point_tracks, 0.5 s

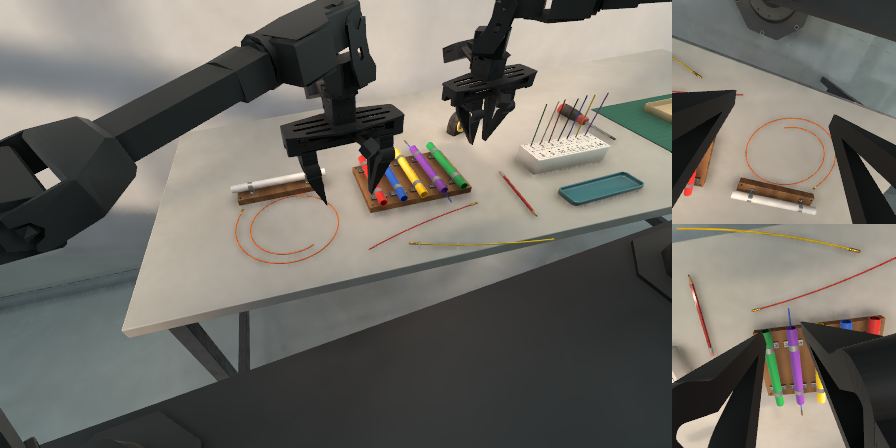R 259 -162 576, 10 71 70, -94 30 -16, 26. L 16 -49 451, 8 75 65, -95 25 -18, 66. Camera 524, -9 -71 -70
0: (492.8, 64.5, 0.493)
1: (487.4, 131.0, 0.580)
2: (465.5, 137.2, 0.573)
10: (340.8, 105.0, 0.373)
11: (317.3, 195.8, 0.444)
12: (374.2, 181.9, 0.459)

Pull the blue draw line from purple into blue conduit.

0: (471.1, 105.5, 0.571)
1: (469.4, 159.3, 0.657)
2: (449.1, 164.2, 0.652)
10: (321.9, 144.0, 0.398)
11: (305.1, 208.0, 0.496)
12: (359.9, 207.8, 0.484)
